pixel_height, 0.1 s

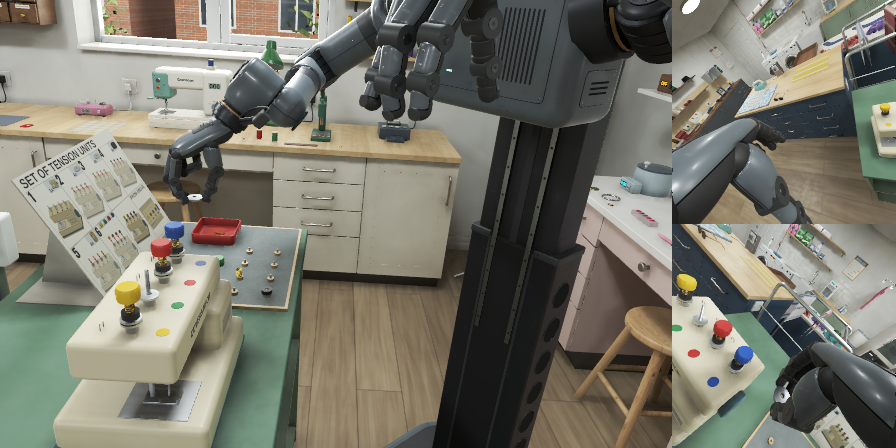R -229 325 845, -3 100 -1, -96 -4 -29, 20, tips 17 28 123, 25 65 125, 6 64 124, -14 43 56. L 83 55 394, 0 100 0, 78 0 62, 96, tips 17 13 122, 29 -106 123, 6 -107 125, -18 -107 121. Camera 597, 2 40 92, 100 -6 0

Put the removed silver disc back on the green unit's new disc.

R180195288500500500485t501508498i500496499m500495498r500500500 L441089542500500500500
